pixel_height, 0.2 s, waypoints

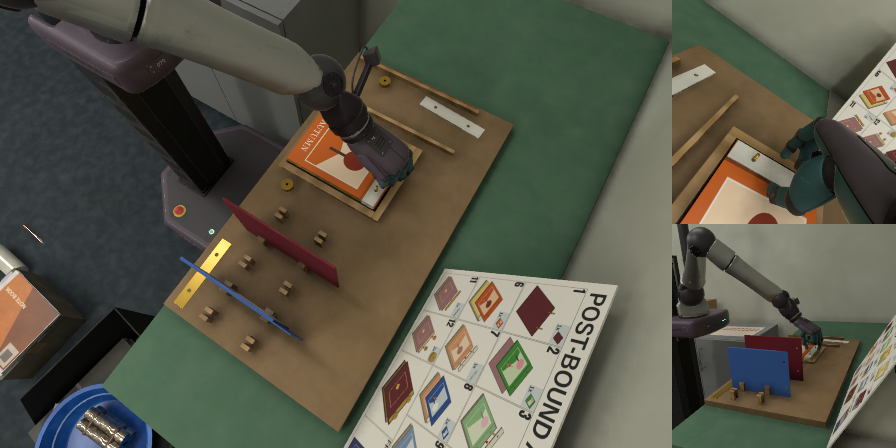R 75 645 346, 6 99 9, 84 0 -54, 20, tips 15 22 124, 15 72 125, 6 43 73, -10 40 66, -22 39 59. Base. Camera 702, -4 94 34, 100 4 0

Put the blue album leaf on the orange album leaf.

R388163074500500500501t500500501i500499500m500500500r500500500l500500500 B500500500
